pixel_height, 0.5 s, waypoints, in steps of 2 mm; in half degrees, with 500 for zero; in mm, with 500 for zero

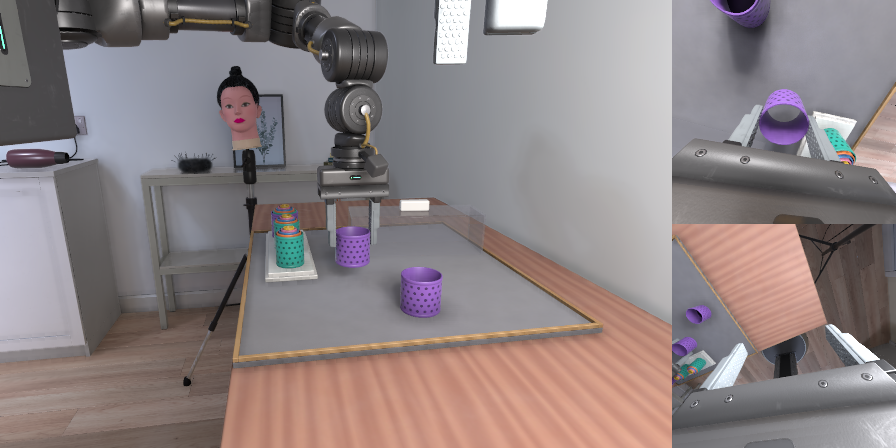R 72 -39 234, 0 100 0, -6 0 -100, 110. L 26 211 668, 0 100 0, -99 0 -15, 58. Camera 1094, 0 27 96, 100 1 0

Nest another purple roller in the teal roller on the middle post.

R472026567500500500500 L305188476500500500497
